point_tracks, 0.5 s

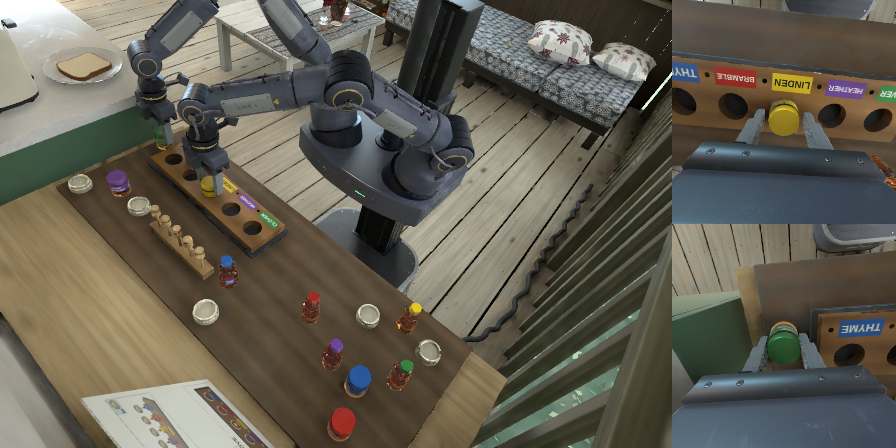R -485 -250 1120, -13 64 76, 75 56 -35, 43. L -313 -103 993, -13 64 76, 75 56 -35, 55. Base. Camera 1577, 13 -64 -75
0: (152.9, 96.3, 1.029)
1: (155.5, 128.7, 1.131)
2: (168.8, 139.5, 1.109)
10: (203.2, 143.4, 0.902)
11: (218.9, 189.7, 0.979)
12: (199.7, 173.9, 1.006)
base: (0.000, 0.000, 0.000)

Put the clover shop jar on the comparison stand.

0: (154.5, 79.7, 0.966)
1: (158.0, 116.3, 1.066)
2: (170.1, 126.0, 1.047)
10: (210.2, 140.7, 0.845)
11: (226.4, 191.3, 0.919)
12: (204.0, 172.9, 0.948)
